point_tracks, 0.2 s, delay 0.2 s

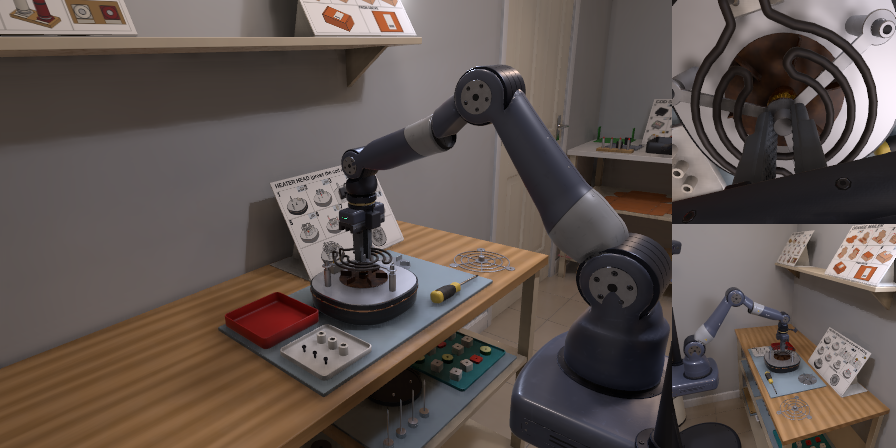R 64 74 1152, 4 95 32, 71 -25 66, 15. Base. Camera 571, -5 -95 -31
0: (360.7, 205.8, 1.114)
1: (356.9, 255.7, 1.141)
2: (366.6, 251.5, 1.164)
base: (0.000, 0.000, 0.000)

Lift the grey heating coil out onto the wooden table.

0: (360.6, 203.4, 1.113)
1: (359.0, 252.6, 1.144)
2: (364.5, 250.1, 1.158)
